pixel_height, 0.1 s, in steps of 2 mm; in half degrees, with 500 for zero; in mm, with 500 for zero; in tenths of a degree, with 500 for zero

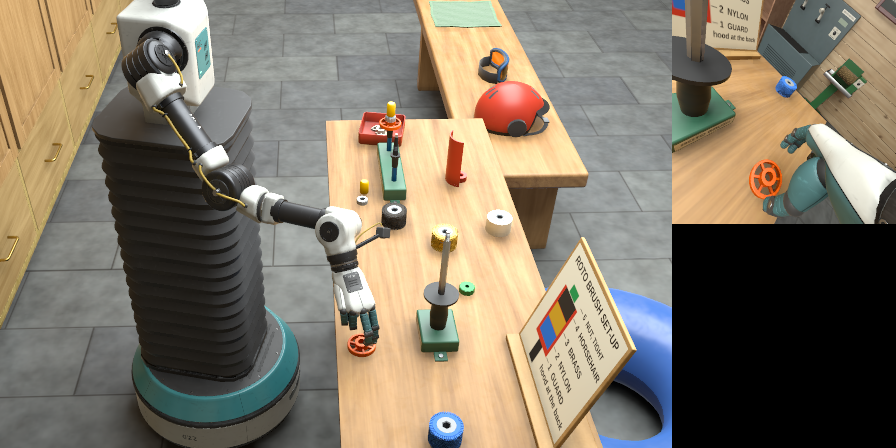R 61 1204 1216, 5 100 1, 33 -1 -94, 73, tips 15 3 125, 23 91 126, 6 91 125, -10 40 66, -21 39 59. Base. Camera 2152, 0 61 80, 100 0 0

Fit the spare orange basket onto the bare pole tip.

R363332463499495505501t500500500i500500500m500501500r500500499l501500499 B500500500
